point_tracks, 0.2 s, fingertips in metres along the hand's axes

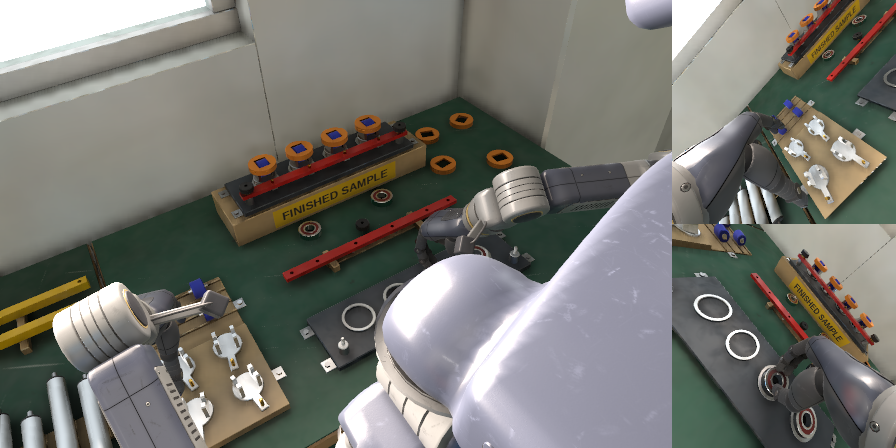R 185 74 957, 8 73 68, -76 -39 52, 20, tips 16 30 123, 24 65 125, 6 66 125, -10 40 65, -21 39 59. L -221 174 739, 8 73 68, 25 64 -72, 96, tips 15 12 123, 23 -106 124, 6 -106 125, -10 -40 66, -21 -39 60. Base. Camera 760, -8 -73 -68
0: (442.2, 214.5, 0.876)
1: (448.3, 269.3, 0.947)
2: (429.0, 259.6, 0.967)
3 thumb: (0.016, 0.030, 0.123)
4 index: (0.024, 0.065, 0.125)
5 middle: (0.006, 0.066, 0.125)
6 ring: (-0.010, 0.040, 0.065)
7 little: (-0.021, 0.039, 0.059)
10: (147.4, 293.1, 0.658)
11: (176.5, 385.3, 0.697)
12: (173.7, 316.8, 0.781)
13 thumb: (0.015, 0.012, 0.123)
14 index: (0.023, -0.106, 0.124)
15 middle: (0.006, -0.106, 0.125)
16 ring: (-0.010, -0.040, 0.066)
17 little: (-0.021, -0.039, 0.060)
base: (0.000, 0.000, 0.000)

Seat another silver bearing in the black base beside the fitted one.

0: (441.9, 219.7, 0.883)
1: (449.9, 274.7, 0.952)
2: (427.3, 263.2, 0.977)
3 thumb: (0.015, 0.026, 0.124)
4 index: (0.024, 0.068, 0.125)
5 middle: (0.006, 0.068, 0.125)
10: (147.6, 293.0, 0.658)
11: (176.6, 385.2, 0.697)
12: (173.7, 316.7, 0.781)
15 middle: (0.005, -0.106, 0.125)
